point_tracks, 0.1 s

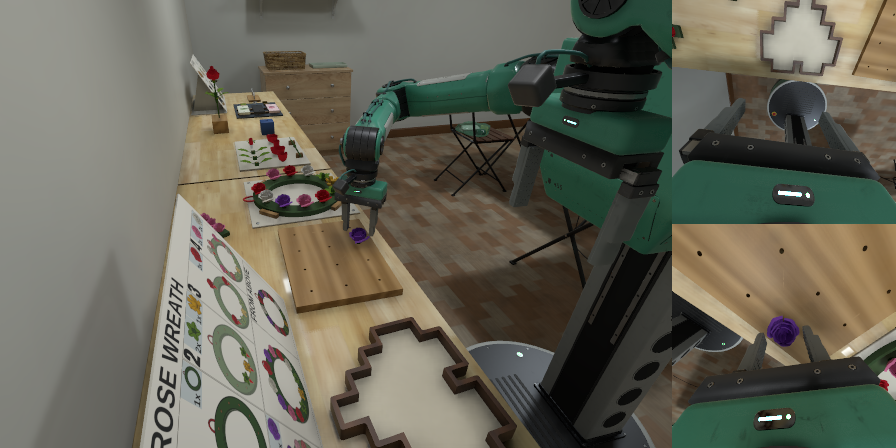R 55 9 886, -1 86 51, -93 -20 31, 54. L 235 -3 391, -1 86 51, -22 -50 84, 110. Camera 520, 1 -86 -51
0: (360.3, 180.8, 0.825)
1: (372.8, 229.6, 0.875)
2: (343.5, 223.5, 0.898)
10: (597.4, 104.2, 0.330)
11: (517.0, 193.5, 0.446)
12: (607.3, 254.4, 0.337)

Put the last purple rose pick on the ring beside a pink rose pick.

0: (360.1, 188.5, 0.835)
1: (372.3, 236.4, 0.884)
2: (343.4, 230.2, 0.907)
10: (597.9, 104.2, 0.330)
11: (517.3, 193.5, 0.446)
12: (607.6, 254.4, 0.337)
